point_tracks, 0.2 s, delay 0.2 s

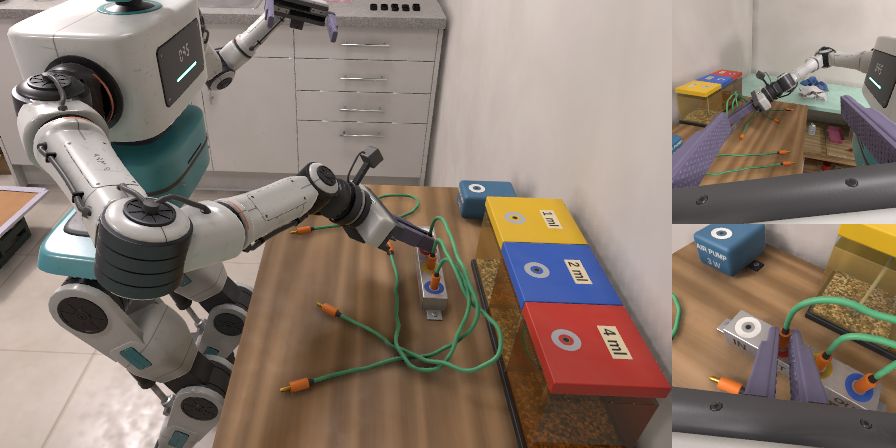R 158 29 910, 75 32 58, 36 54 -76, 12. L -72 -423 1107, 10 63 -77, -96 -14 -24, 128. Base. Camera 603, 1 -82 -58
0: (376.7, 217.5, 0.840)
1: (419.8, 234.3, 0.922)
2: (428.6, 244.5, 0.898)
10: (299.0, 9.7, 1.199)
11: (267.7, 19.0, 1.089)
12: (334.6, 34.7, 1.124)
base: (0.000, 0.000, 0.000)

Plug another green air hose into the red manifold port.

0: (376.6, 228.5, 0.850)
1: (418.2, 249.3, 0.930)
2: (423.6, 256.0, 0.915)
10: (299.7, 9.9, 1.199)
11: (268.4, 19.2, 1.089)
12: (335.3, 35.1, 1.124)
